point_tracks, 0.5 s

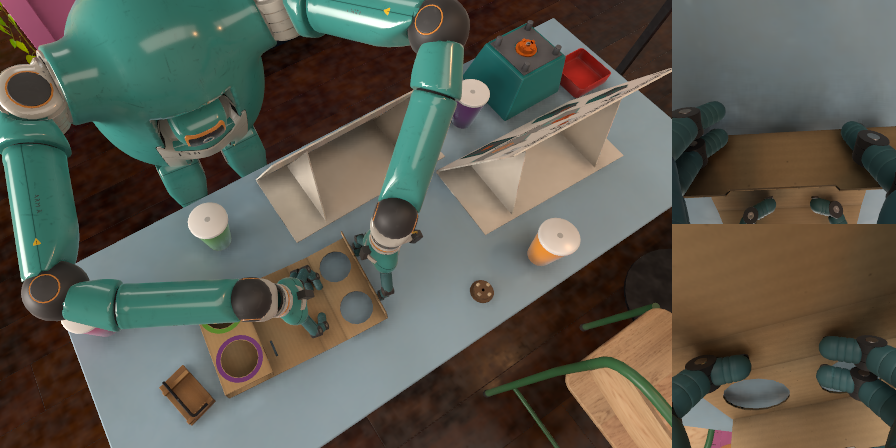R -33 164 962, 47 17 87, -27 -91 32, 45, tips 0 -31 129, 12 31 129, -12 30 130. L 75 100 959, -10 47 88, 34 84 -42, 88, tips 0 53 145, 12 -52 147, -12 -52 146. Base. Camera 1706, -1 -43 -90
0: (287.6, 300.0, 0.857)
1: (323.5, 316.3, 0.951)
2: (315.5, 286.6, 0.972)
3: (0.000, -0.031, 0.129)
4: (0.012, 0.031, 0.129)
5: (-0.012, 0.030, 0.130)
10: (381.4, 246.1, 0.854)
11: (380.7, 294.2, 0.936)
12: (361.4, 248.2, 0.981)
13: (0.000, 0.053, 0.145)
14: (0.012, -0.052, 0.147)
15: (-0.012, -0.052, 0.146)
base: (0.000, 0.000, 0.000)

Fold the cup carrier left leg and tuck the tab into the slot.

0: (288.2, 300.9, 0.864)
1: (323.5, 317.1, 0.958)
2: (315.5, 287.1, 0.979)
3: (0.000, -0.033, 0.131)
4: (0.012, 0.030, 0.132)
10: (370.0, 242.8, 0.805)
11: (365.6, 295.7, 0.884)
12: (346.5, 247.2, 0.930)
